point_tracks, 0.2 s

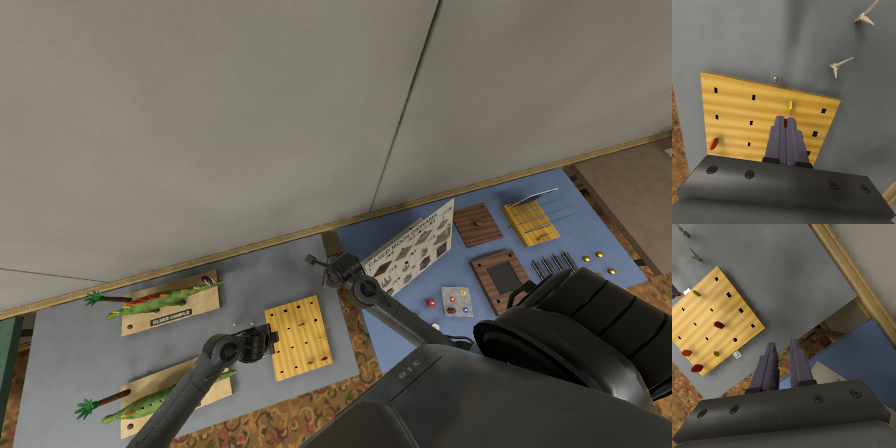R -36 183 794, -29 30 91, 19 -91 36, 18. L -235 413 815, 0 36 93, -29 -89 34, 4. Base. Camera 995, 0 -36 -93
0: (334.6, 271.0, 0.685)
1: (323.7, 280.0, 0.787)
2: (325.9, 269.2, 0.801)
10: (260.2, 340.9, 0.703)
11: (269.8, 333.1, 0.820)
12: (271.1, 340.0, 0.811)
base: (0.000, 0.000, 0.000)

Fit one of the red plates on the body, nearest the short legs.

0: (334.7, 271.1, 0.685)
1: (323.7, 280.1, 0.787)
2: (325.9, 269.3, 0.801)
10: (242.7, 350.3, 0.675)
11: (255.3, 341.5, 0.790)
12: (256.3, 347.7, 0.783)
